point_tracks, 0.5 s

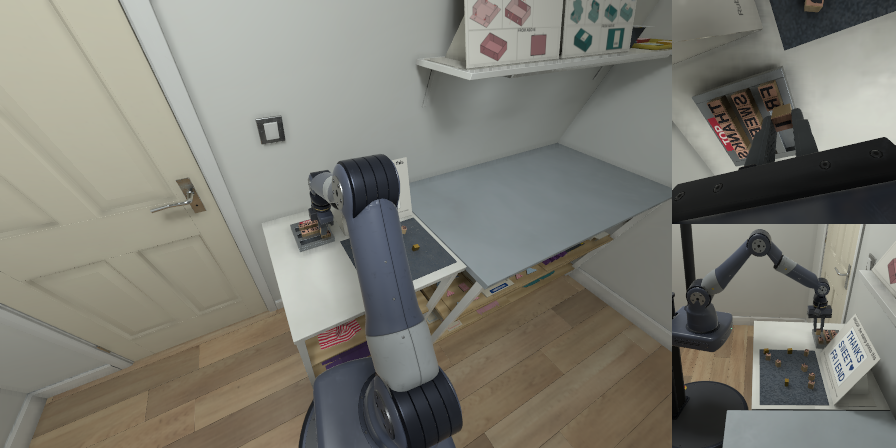R -52 20 859, -3 66 75, 37 70 -61, 21. Base. Camera 702, 0 -71 -70
0: (320.9, 205.7, 0.769)
1: (319.7, 224.5, 0.871)
2: (323.2, 232.1, 0.846)
base: (0.000, 0.000, 0.000)

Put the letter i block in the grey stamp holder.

0: (315.9, 206.2, 0.779)
1: (316.1, 226.3, 0.875)
2: (317.8, 230.0, 0.864)
